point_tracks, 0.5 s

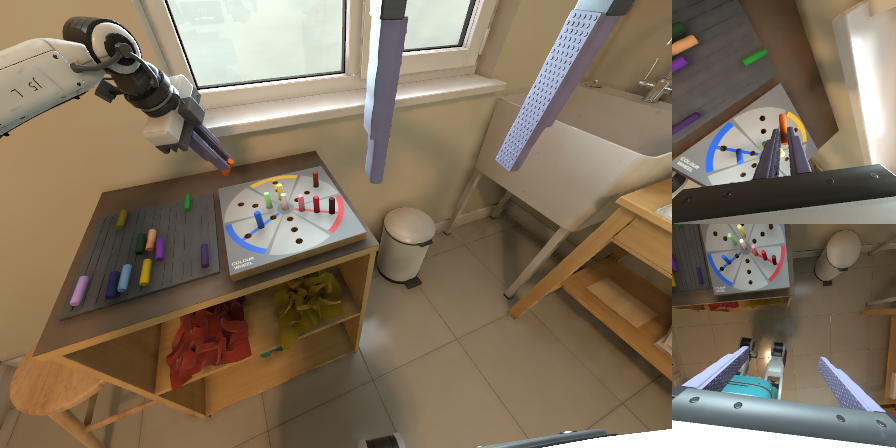R 105 -61 237, 0 70 71, 99 -11 10, 128. L -259 -144 565, 18 34 92, -1 -94 35, 13. Base. Camera 449, 0 -70 -71
0: (506.2, -14.2, 0.152)
1: (369.4, 165.7, 0.229)
2: (515.2, 153.5, 0.244)
10: (182.3, 121.9, 0.454)
11: (222.8, 153.7, 0.571)
12: (220.6, 166.1, 0.559)
base: (0.000, 0.000, 0.000)

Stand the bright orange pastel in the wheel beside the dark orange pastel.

0: (506.3, -14.0, 0.152)
1: (369.5, 165.7, 0.229)
2: (515.2, 153.7, 0.245)
10: (254.8, 145.3, 0.510)
11: (288.1, 164.1, 0.621)
12: (294.9, 169.7, 0.606)
